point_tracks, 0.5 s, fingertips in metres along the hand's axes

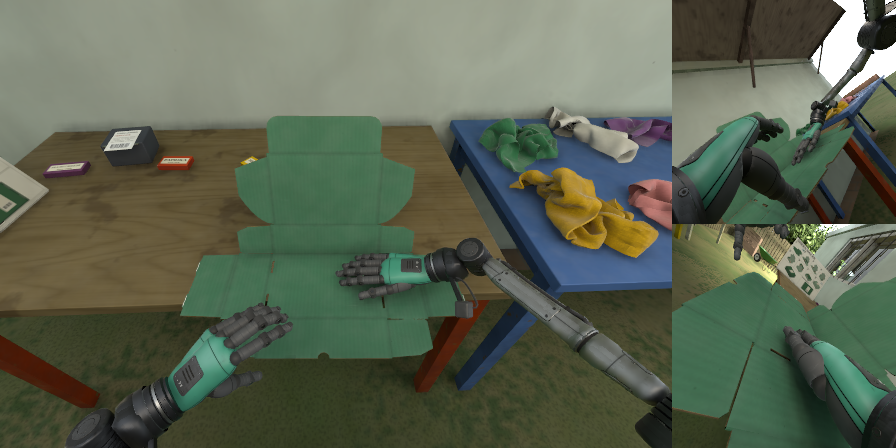R 101 162 683, -28 63 72, -94 -32 -9, 30, tips 56 104 74, 27 143 97, 4 154 101, -18 144 98, -40 123 86. L -106 203 486, 64 5 77, -45 83 32, 96, tips 15 12 123, 21 -106 124, 4 -107 125, -13 -107 122, -28 -104 102. Base. Head -2 40. Camera 1336, 0 -71 -71
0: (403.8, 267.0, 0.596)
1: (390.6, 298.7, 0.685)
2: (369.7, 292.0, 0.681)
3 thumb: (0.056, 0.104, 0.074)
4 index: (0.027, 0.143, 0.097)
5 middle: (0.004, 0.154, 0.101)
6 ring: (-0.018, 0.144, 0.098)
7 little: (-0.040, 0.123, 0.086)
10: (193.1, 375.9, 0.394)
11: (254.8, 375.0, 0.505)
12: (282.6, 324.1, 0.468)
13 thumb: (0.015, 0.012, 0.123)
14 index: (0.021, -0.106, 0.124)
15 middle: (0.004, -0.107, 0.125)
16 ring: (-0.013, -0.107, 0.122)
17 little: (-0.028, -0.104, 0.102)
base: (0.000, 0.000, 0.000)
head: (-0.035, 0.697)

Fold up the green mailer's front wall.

0: (401.1, 272.7, 0.610)
1: (389.4, 303.7, 0.697)
2: (374.4, 299.6, 0.696)
3 thumb: (0.055, 0.104, 0.074)
4 index: (0.027, 0.135, 0.104)
5 middle: (0.003, 0.136, 0.117)
6 ring: (-0.017, 0.139, 0.104)
10: (193.9, 374.6, 0.396)
11: (255.1, 374.2, 0.507)
12: (283.0, 323.3, 0.469)
14 index: (0.021, -0.105, 0.124)
